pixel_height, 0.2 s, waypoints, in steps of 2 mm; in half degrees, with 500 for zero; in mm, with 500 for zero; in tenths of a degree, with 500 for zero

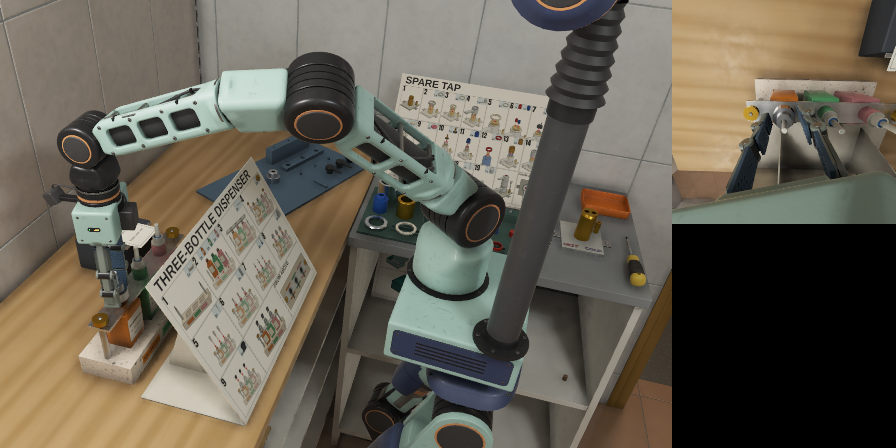R -331 712 801, 0 100 0, -4 0 100, 46. Base. Camera 1722, 4 57 82, 100 -7 0

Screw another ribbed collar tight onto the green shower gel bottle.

R114278512500499500500 B500500500
